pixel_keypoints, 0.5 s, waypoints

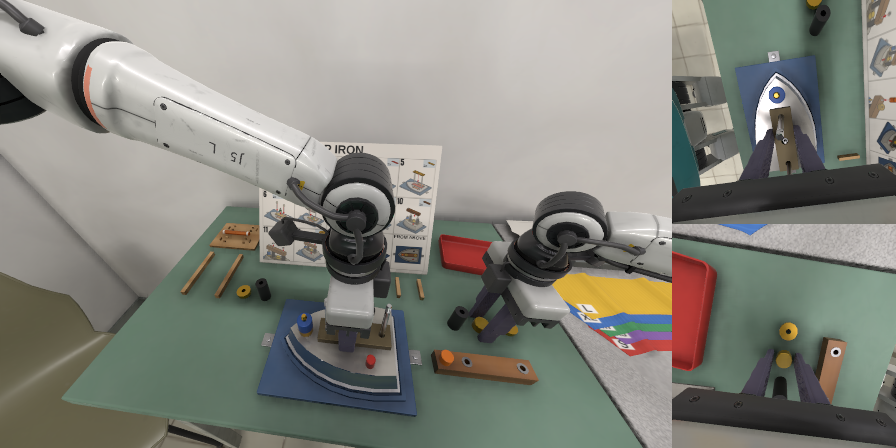R 287 198 441, 0 78 63, -11 63 -77, 38. L 19 174 368, 0 78 63, 11 -63 77, 36. Base. Camera 444, 0 -78 -63

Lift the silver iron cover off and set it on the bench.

R694556383651607396662640413 L518503257514595280513614347 B500500500
